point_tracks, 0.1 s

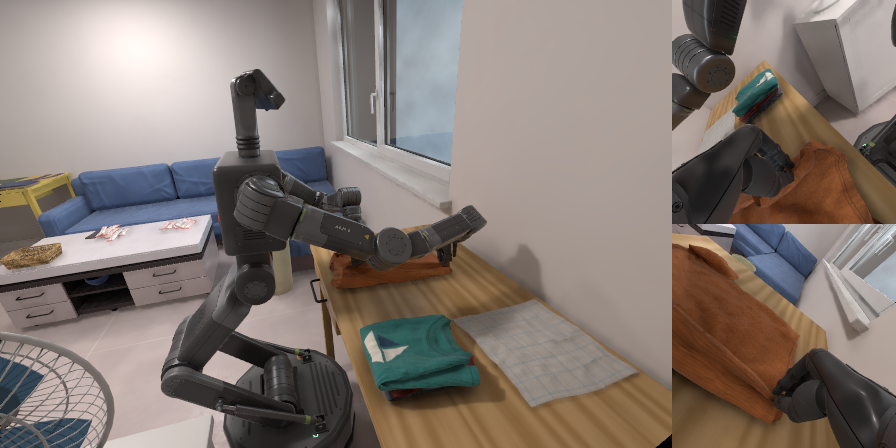R 375 126 1068, 7 91 42, -15 -40 90, 0, tips 13 37 125, 22 48 125, 2 47 125, -12 47 121, -27 49 109. L 63 127 1030, 7 92 39, -19 -37 91, 0, tips 14 -39 125, 21 -51 126, 5 -50 125, -13 -47 121, -27 -49 109. Base. Camera 1362, -7 -92 -39
0: (444.8, 228.1, 1.019)
1: (443.3, 260.4, 1.059)
2: (440.6, 257.5, 1.078)
3: (0.013, 0.037, 0.125)
4: (0.022, 0.048, 0.125)
5: (0.002, 0.047, 0.125)
6: (-0.012, 0.047, 0.121)
7: (-0.027, 0.049, 0.109)
10: (351.9, 228.1, 0.984)
11: (353.0, 259.0, 1.040)
12: (354.4, 261.9, 1.021)
13: (0.014, -0.039, 0.125)
14: (0.021, -0.051, 0.126)
15: (0.005, -0.050, 0.125)
16: (-0.013, -0.047, 0.121)
17: (-0.027, -0.049, 0.109)
base: (0.000, 0.000, 0.000)

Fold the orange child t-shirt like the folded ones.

0: (443.8, 228.2, 1.025)
1: (442.4, 260.2, 1.066)
2: (439.7, 257.3, 1.084)
3: (0.018, 0.071, 0.109)
4: (0.019, 0.031, 0.116)
5: (0.005, 0.039, 0.120)
6: (-0.012, 0.046, 0.121)
10: (350.8, 228.7, 1.000)
11: (351.9, 259.2, 1.055)
12: (353.4, 262.0, 1.037)
13: (0.019, -0.072, 0.108)
14: (0.019, -0.031, 0.116)
15: (0.005, -0.041, 0.120)
